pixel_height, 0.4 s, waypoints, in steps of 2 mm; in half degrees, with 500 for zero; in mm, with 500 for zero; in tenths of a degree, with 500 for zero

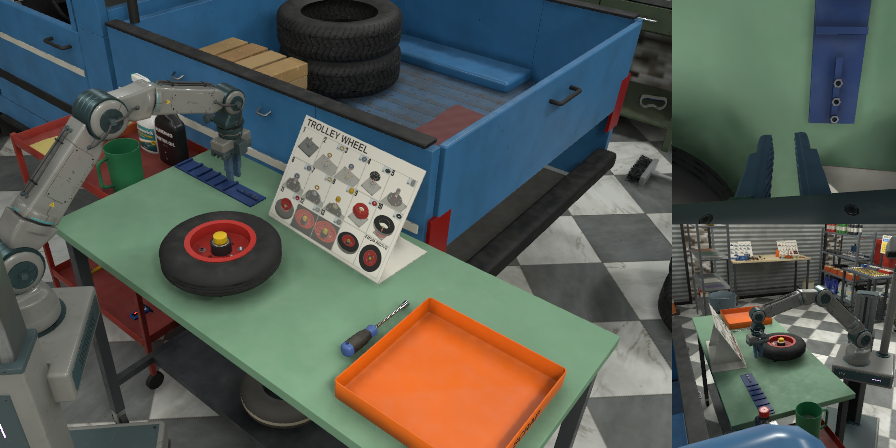R -272 940 1596, -1 100 -1, 58 1 82, 18. Base. Camera 1939, 1 57 82, 100 -1 0

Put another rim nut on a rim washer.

R242177473501453499500 B500500500
